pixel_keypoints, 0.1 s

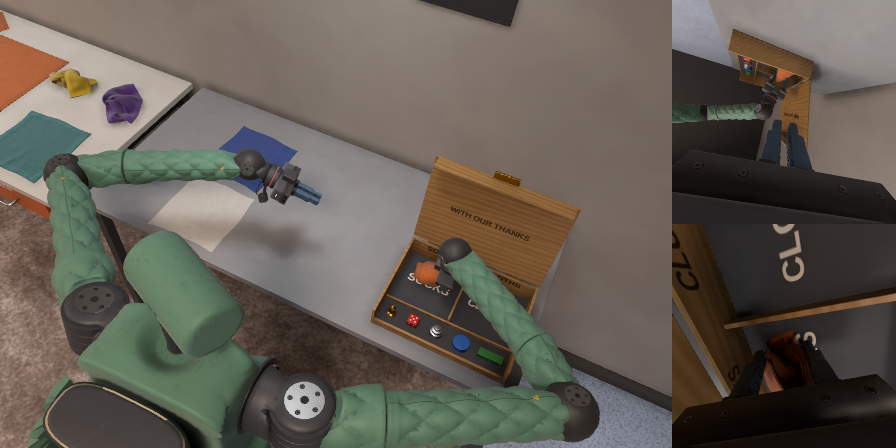R 338 167 1713, 8 42 90, -46 82 -34, 53. L -57 -73 1607, 88 44 17, 25 -74 62, 9. Base. Camera 2258, 4 -63 -78

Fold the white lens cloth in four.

R614560500614564501604598499 L441432500481453502478468498 B500500500
